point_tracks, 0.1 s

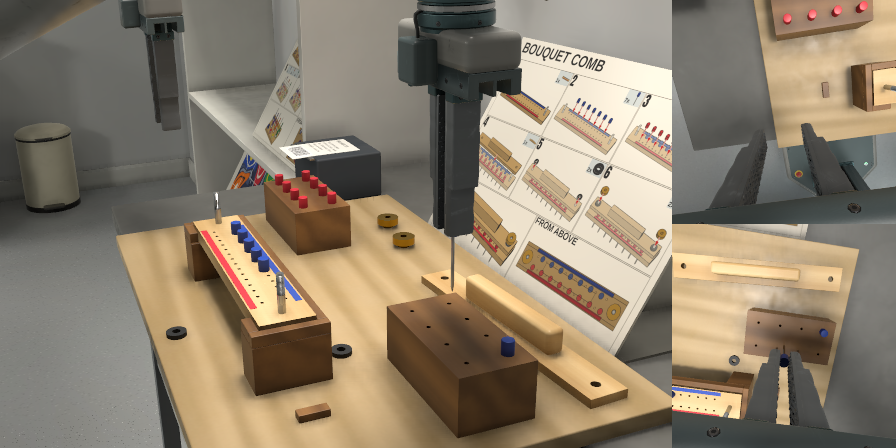R 103 -6 738, 4 94 35, 35 32 -88, 11. L -228 -145 1138, 4 94 35, 35 32 -88, 42. Camera 441, -3 -94 -35
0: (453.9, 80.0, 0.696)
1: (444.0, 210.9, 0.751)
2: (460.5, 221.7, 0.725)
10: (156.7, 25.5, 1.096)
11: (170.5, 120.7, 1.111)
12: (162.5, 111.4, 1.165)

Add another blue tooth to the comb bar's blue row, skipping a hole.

0: (370.0, 67.9, 0.732)
1: (367.8, 195.4, 0.783)
2: (376.2, 201.7, 0.765)
10: (156.8, 25.6, 1.096)
11: (170.5, 120.7, 1.111)
12: (162.6, 111.5, 1.165)
